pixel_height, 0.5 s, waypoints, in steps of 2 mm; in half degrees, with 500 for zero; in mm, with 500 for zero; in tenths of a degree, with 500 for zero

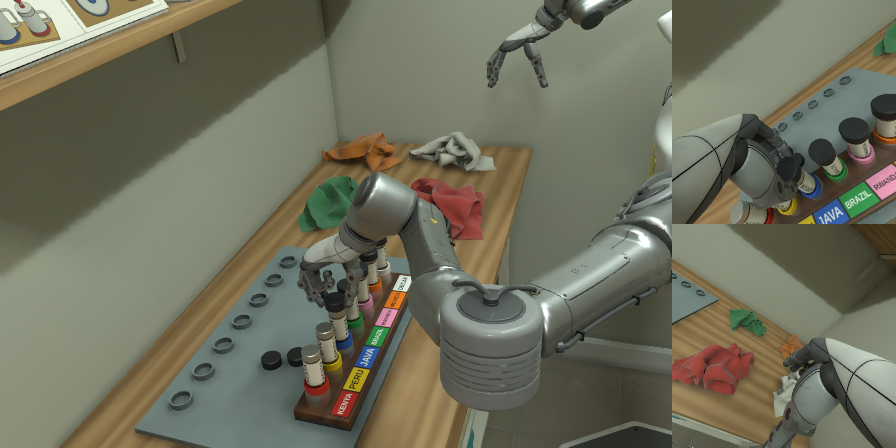R 379 500 1492, 0 100 0, -87 0 49, 104, tips 9 -10 133, 25 112 135, 7 113 135, -11 113 131. L -78 644 889, 0 100 0, 93 0 -37, 30, tips 15 -28 134, 25 -74 135, 6 -74 135, -11 -46 60. Base. Camera 1602, -6 49 87, 99 12 0

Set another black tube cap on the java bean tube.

L335303473500500500485t499478493i499512497m500510496r500500500 B500500500
